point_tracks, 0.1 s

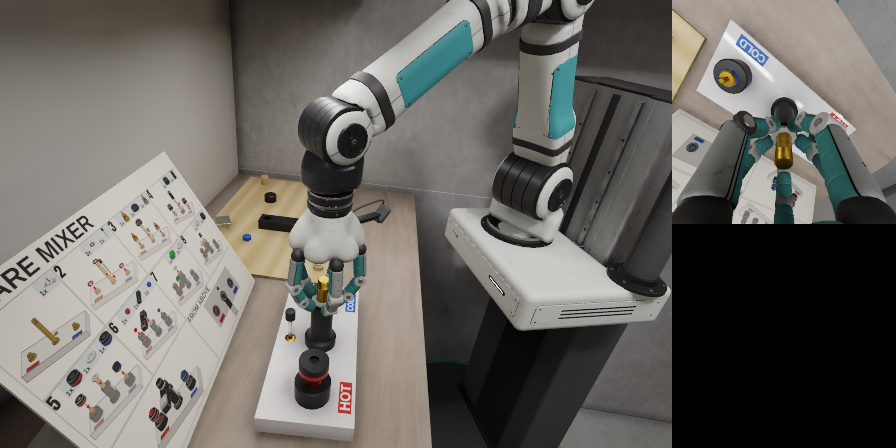R -19 109 590, -7 87 49, -32 44 -84, 27, tips 0 -21 147, 19 -6 146, 12 17 147, -13 18 147, -21 -6 146. Base. Camera 501, 7 -87 -48
0: (327.2, 226.4, 0.532)
1: (327.7, 286.7, 0.610)
2: (316.8, 305.3, 0.570)
3: (0.000, -0.021, 0.147)
4: (0.019, -0.006, 0.146)
5: (0.012, 0.017, 0.147)
6: (-0.013, 0.018, 0.147)
7: (-0.021, -0.006, 0.146)
base: (0.000, 0.000, 0.000)

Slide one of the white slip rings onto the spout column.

0: (327.2, 226.4, 0.532)
1: (327.8, 286.6, 0.610)
2: (316.7, 305.4, 0.570)
3: (0.000, -0.022, 0.147)
4: (0.020, -0.006, 0.146)
5: (0.012, 0.018, 0.147)
6: (-0.013, 0.019, 0.147)
7: (-0.022, -0.007, 0.146)
